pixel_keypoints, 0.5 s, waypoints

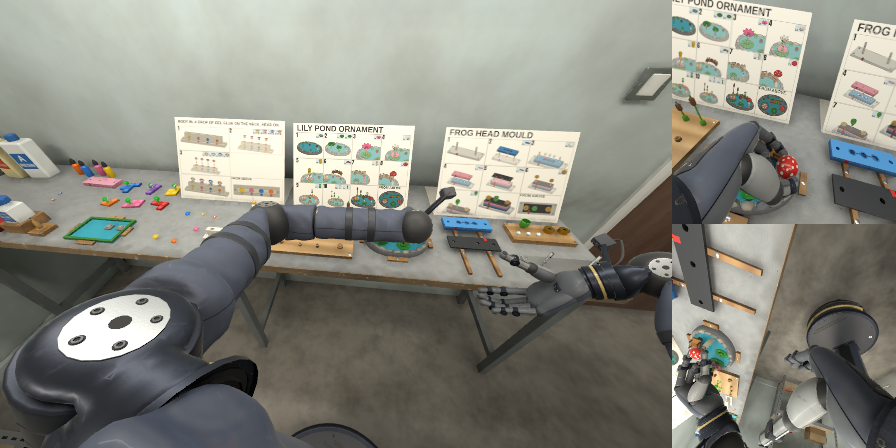R 341 112 500, -92 -23 32, 0 81 59, 96, tips 15 -12 123, 21 106 124, 4 106 125, -13 107 122, -28 104 102. L 257 12 693, 63 40 67, 40 57 -71, 18, tips 16 -23 124, 15 -69 125, 7 -44 65, -10 -42 58, -22 -41 52. Base. Head 35 42. Camera 547, 0 -74 -67

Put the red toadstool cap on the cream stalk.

R724603500t500500500 L566484513586512518581505503t500493498i501508498m500500500r500500500l500500500 B500500500
